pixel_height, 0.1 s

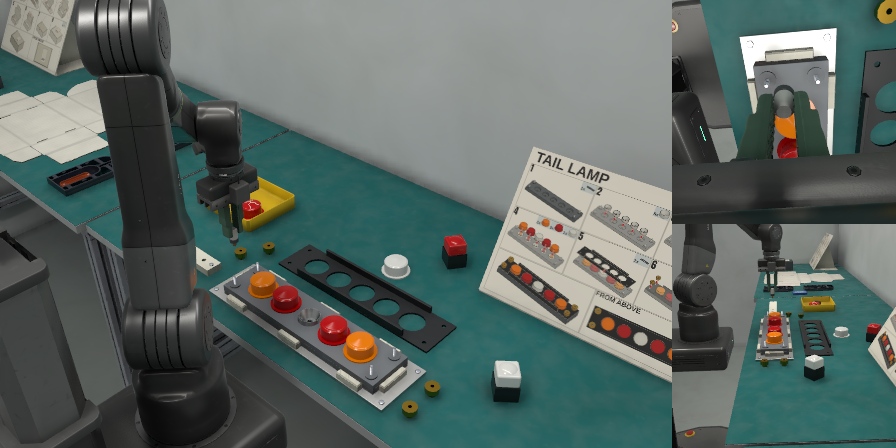R -215 756 1124, -1 100 0, 69 1 72, 14. Base. Camera 902, -1 55 83, 100 2 0

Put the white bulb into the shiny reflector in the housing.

R252238148500500499486 B500500500
